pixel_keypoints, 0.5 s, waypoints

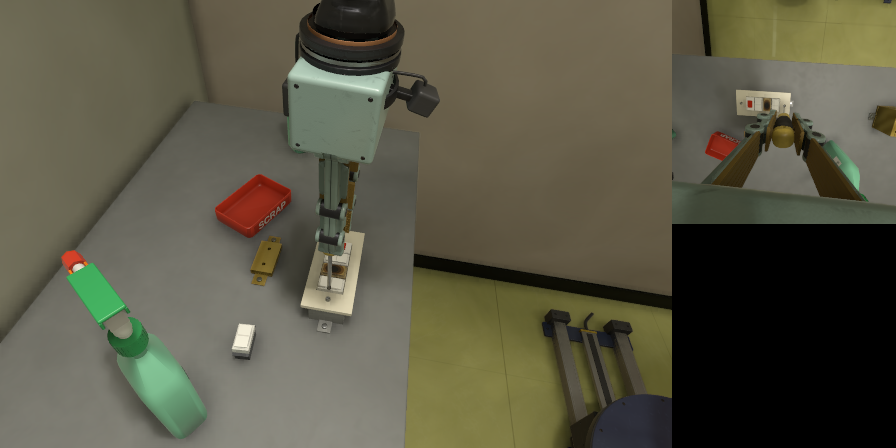R 0 6 529, -5 66 75, -25 71 -65, 31. Base. Camera 631, 5 -67 -74

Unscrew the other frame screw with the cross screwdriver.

R503396485504499464492507512
